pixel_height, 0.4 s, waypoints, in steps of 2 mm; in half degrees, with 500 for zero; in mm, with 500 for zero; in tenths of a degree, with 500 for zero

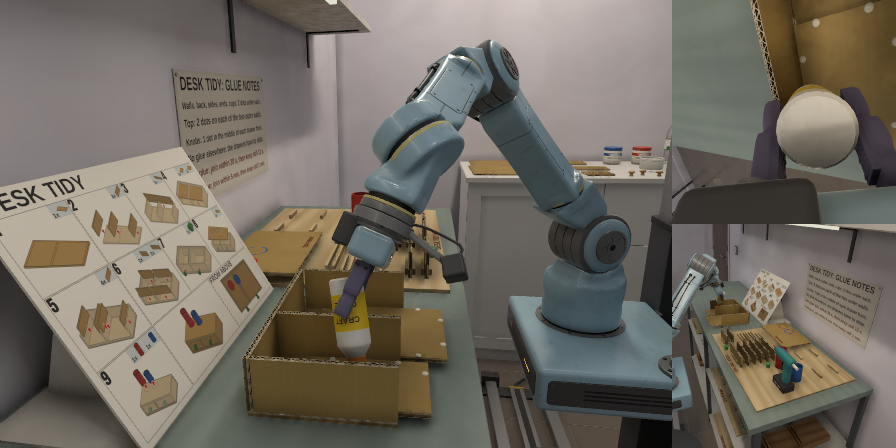R 4 222 478, -44 85 -28, 14 37 92, 37. Base. Camera 1205, -1 26 96, 100 3 0

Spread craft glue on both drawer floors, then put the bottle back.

R379313488500500500496 B500500500
